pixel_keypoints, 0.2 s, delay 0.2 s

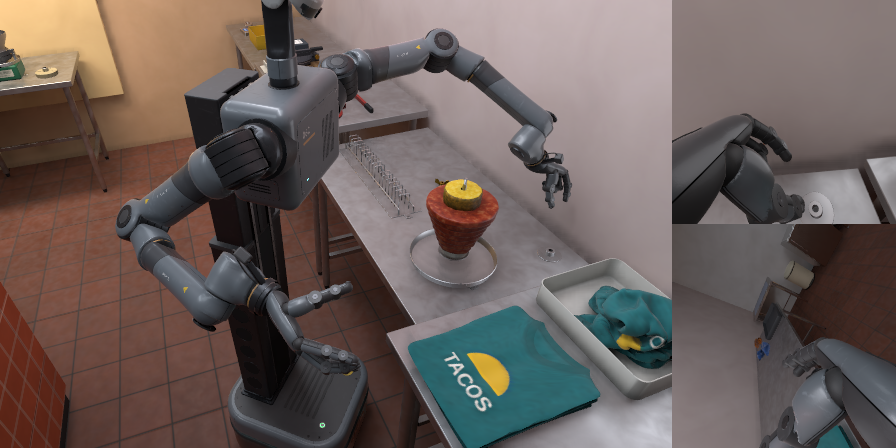R 18 157 739, 99 -9 -5, 6 88 -47, 96, tips 17 -13 122, 29 106 123, 6 107 125, -18 107 121. L 639 -70 1357, 21 93 30, -78 35 -53, 26, tips 17 -17 123, 26 -75 124, 6 -44 75, -13 -40 67. Base. Camera 1775, -2 -79 -61

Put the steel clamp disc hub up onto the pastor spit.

R435657500 L710440537707502536717493537t500500500i500500500m500500500r500500499 B500500500
